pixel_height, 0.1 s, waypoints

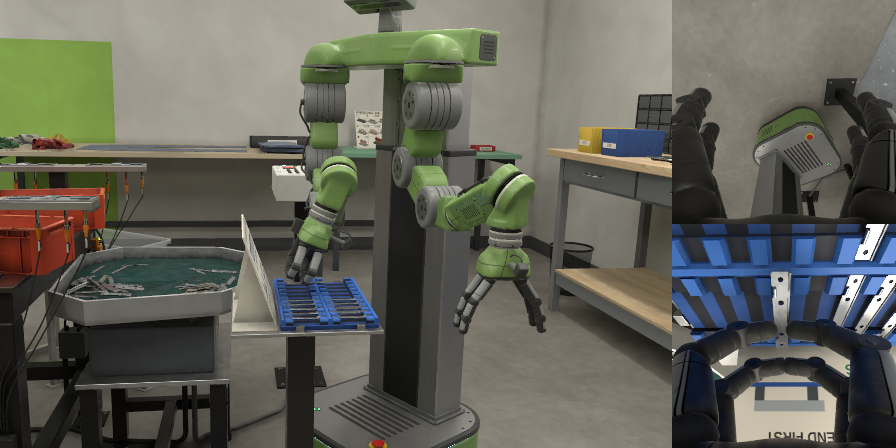R -85 395 1404, -38 93 -5, 15 1 -99, 6, tips 19 -12 131, 18 10 131, -18 6 130, -18 -6 130. L 315 400 1162, 0 100 0, -99 0 -10, 126, tips 18 74 147, 18 -74 147, -18 -74 147, -18 74 147. Base. Camera 514, 0 18 98, 100 -2 0

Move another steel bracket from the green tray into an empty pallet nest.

R288289106499503501494t500506496i500491495m500493496r500507496 L498322114501501500500
